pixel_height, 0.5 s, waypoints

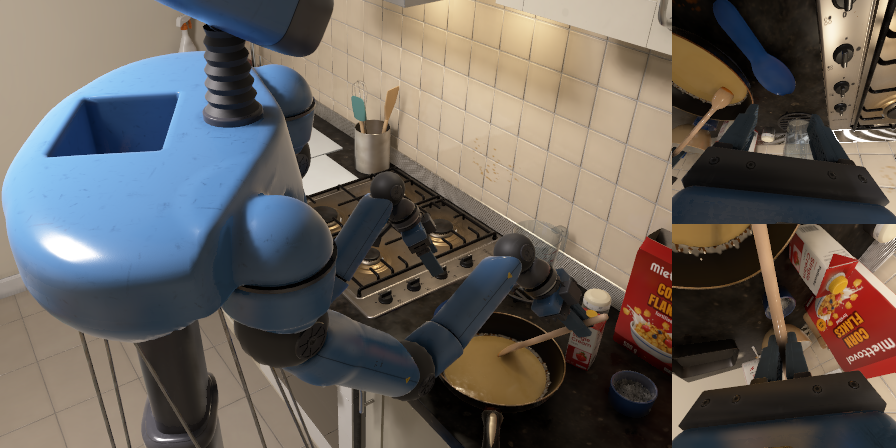R 469 877 959, 67 73 -12, 44 -27 86, 12. L 208 900 1219, 49 87 2, -4 0 100, 70. Base. Camera 1066, -1 55 84, 100 2 0

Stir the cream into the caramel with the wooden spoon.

R599344189501500500488 L432259167500500500500 B500500500
